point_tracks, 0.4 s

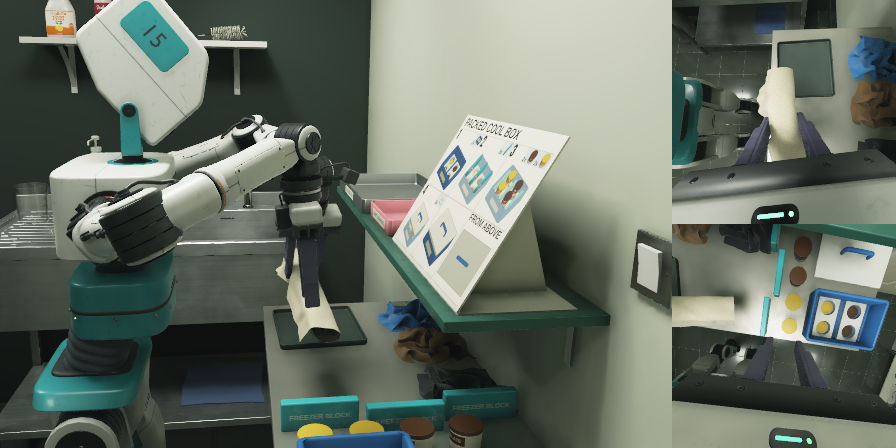R -43 120 1075, 7 97 25, 15 24 -96, 40. L -76 102 1399, -14 78 61, 96 -6 29, 48. Base. Camera 673, 1 -97 -24
0: (303.6, 225.4, 1.045)
1: (307.5, 287.7, 1.103)
2: (311.6, 299.9, 1.046)
10: (306.5, 227.2, 1.326)
11: (315.3, 268.2, 1.409)
12: (285.4, 270.6, 1.389)
base: (0.000, 0.000, 0.000)

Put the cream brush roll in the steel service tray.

0: (303.6, 221.8, 1.043)
1: (307.5, 284.5, 1.102)
2: (311.6, 296.4, 1.045)
10: (306.3, 224.3, 1.325)
11: (313.3, 265.8, 1.406)
12: (286.6, 267.7, 1.389)
